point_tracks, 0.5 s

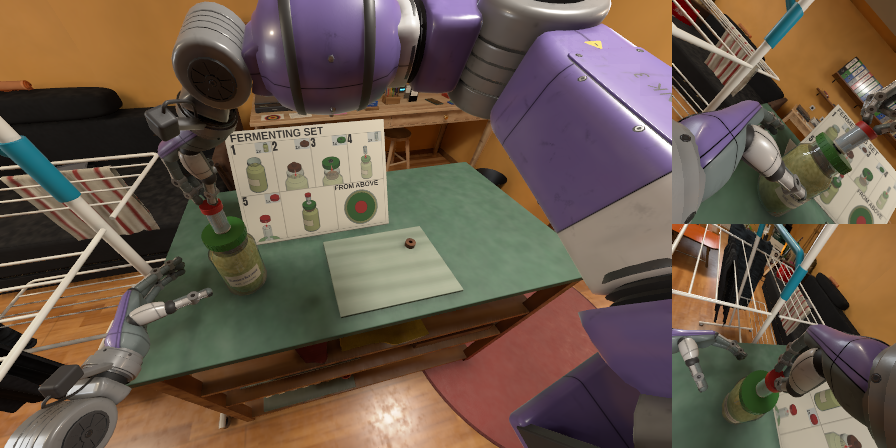R -221 -47 382, 0 71 70, -91 -29 29, 7, tips 15 36 124, 24 58 125, 6 59 125, -10 40 66. L -279 103 426, 61 -45 66, 79 42 -44, 93, tips 15 7 125, 21 -101 125, 4 -101 125, -12 -102 122. Base. Head -23 44. Camera 491, 0 -71 -70
0: (169.1, 123.3, 0.298)
1: (211.3, 197.5, 0.378)
2: (199.3, 193.5, 0.386)
3: (0.015, 0.036, 0.124)
4: (0.024, 0.058, 0.125)
5: (0.006, 0.059, 0.125)
6: (-0.010, 0.040, 0.066)
10: (107.9, 324.2, 0.347)
11: (204.0, 294.1, 0.401)
12: (174.2, 262.3, 0.451)
13: (0.015, 0.007, 0.125)
14: (0.021, -0.101, 0.125)
15: (0.004, -0.101, 0.125)
16: (-0.012, -0.102, 0.122)
base: (0.000, 0.000, 0.000)
head: (-0.395, 0.775)

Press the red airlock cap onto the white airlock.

0: (167.4, 104.5, 0.271)
1: (216.4, 189.8, 0.349)
2: (197.1, 183.6, 0.361)
3: (0.015, 0.027, 0.124)
4: (0.023, 0.067, 0.125)
5: (0.006, 0.067, 0.125)
10: (108.0, 324.0, 0.348)
11: (204.0, 294.0, 0.401)
12: (174.2, 262.2, 0.452)
14: (0.021, -0.102, 0.126)
head: (-0.393, 0.773)
